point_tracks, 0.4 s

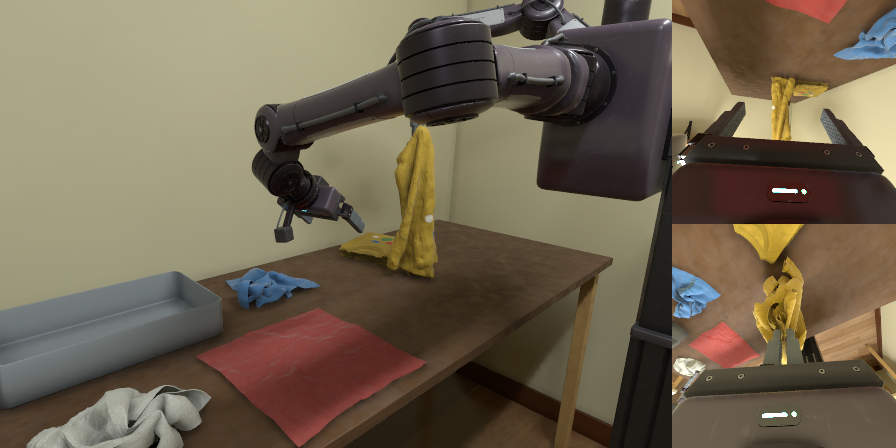R 232 -260 1246, 3 100 9, 95 -6 30, 7. L -6 -5 876, 42 39 82, -85 -14 50, 110. Base. Camera 1271, 2 -97 -25
0: (415.8, 88.2, 1.235)
1: (412.3, 131.4, 1.242)
2: (420.6, 131.4, 1.250)
10: (303.1, 193.9, 0.778)
11: (305.2, 216.2, 0.909)
12: (360.5, 225.4, 0.844)
base: (0.000, 0.000, 0.000)

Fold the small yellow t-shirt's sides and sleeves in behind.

0: (427.2, 106.9, 1.201)
1: (422.4, 151.3, 1.215)
2: (430.2, 151.3, 1.222)
10: (303.6, 193.6, 0.778)
11: (305.6, 216.0, 0.909)
12: (360.9, 225.2, 0.844)
